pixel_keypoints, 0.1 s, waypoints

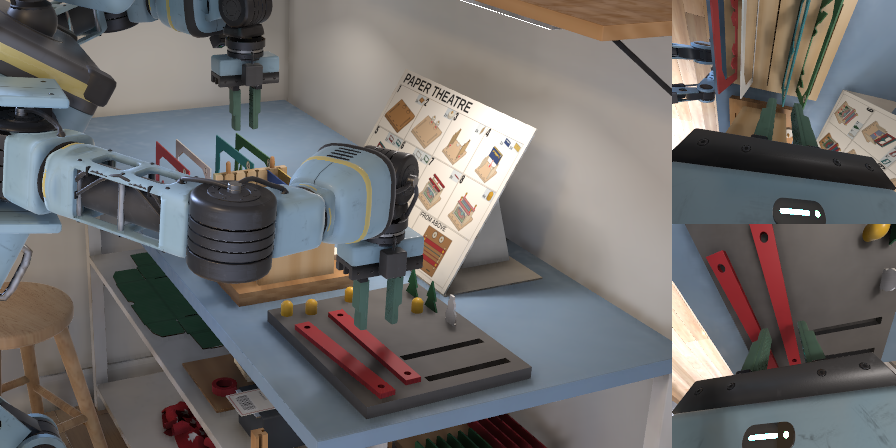R 56 129 1557, -4 93 36, 88 -13 45, 38. L -163 -182 1998, -4 93 36, 90 -13 41, 22. Base. Camera 1535, 3 -93 -36

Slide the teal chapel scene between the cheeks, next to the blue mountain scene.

R544517500521642500557631500 L395261537406354536385358536 B500499500
